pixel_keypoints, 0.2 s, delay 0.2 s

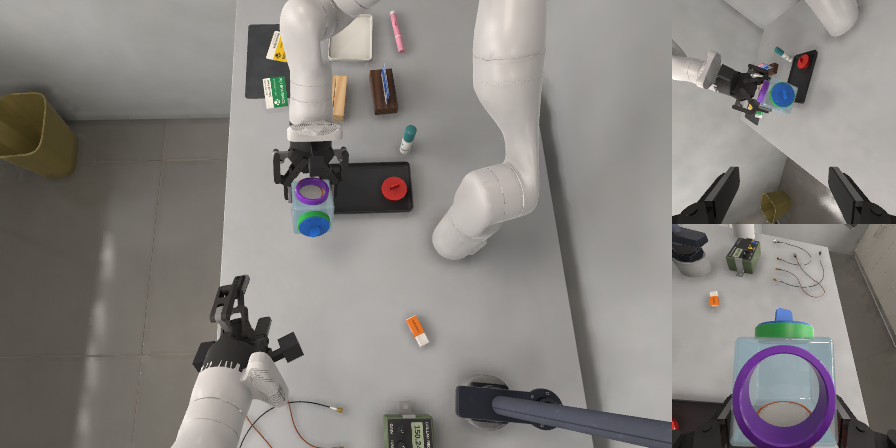R -49 -60 866, -4 82 57, -99 6 -15, 74. L -129 124 702, 9 -57 82, 28 80 53, 85. Camera 971, 0 -29 -96

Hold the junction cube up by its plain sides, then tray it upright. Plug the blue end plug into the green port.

R473357496501429511461449504 L396712500
